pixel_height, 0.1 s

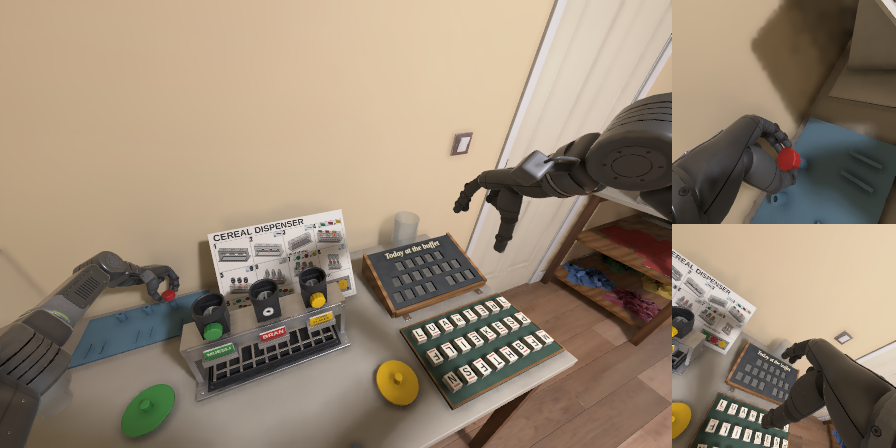R 257 238 374, -2 99 17, -24 -17 96, 89, tips 15 -6 125, 24 98 126, 6 99 126, -10 40 66, -22 39 59. L -533 605 542, 0 100 0, -16 0 -99, 30, tips 15 -23 125, 24 -68 125, 6 -69 126, -10 -41 66, -22 -39 60. Base. Head 8 32. Camera 677, 0 54 84, 100 0 0

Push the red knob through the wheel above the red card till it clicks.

R479223439t500500500i500501500m500501500r500500500l500500500 L167292072500500500483t501483496i499506499m500510497r500500497l501499498 B500500500
